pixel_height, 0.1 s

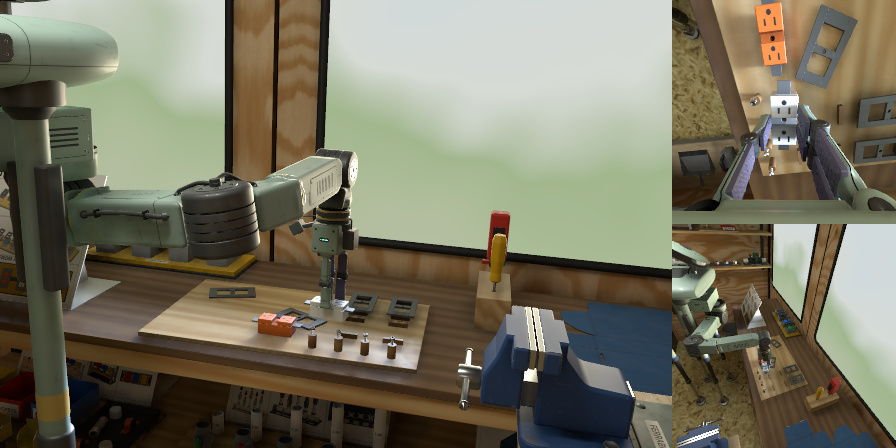R 8 430 1159, 0 100 0, 35 0 94, 32. Base. Camera 529, 1 24 97, 100 -4 0

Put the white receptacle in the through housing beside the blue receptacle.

R313285105500487500491 B500500500
